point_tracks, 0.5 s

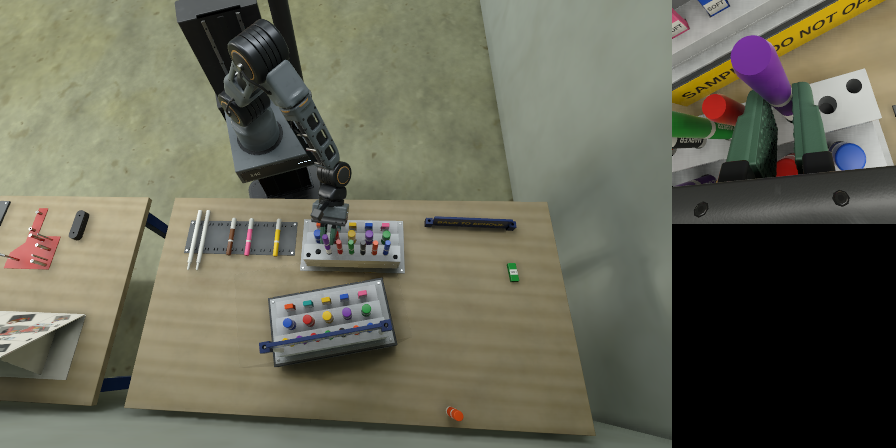R -23 42 970, -10 95 29, -98 -14 13, 14. Base. Camera 1934, -6 -37 -92
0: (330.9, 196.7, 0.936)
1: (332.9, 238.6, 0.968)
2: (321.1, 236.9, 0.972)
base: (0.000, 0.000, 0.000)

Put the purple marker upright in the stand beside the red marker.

0: (331.7, 201.1, 0.962)
1: (331.3, 241.5, 0.995)
2: (324.5, 240.5, 0.998)
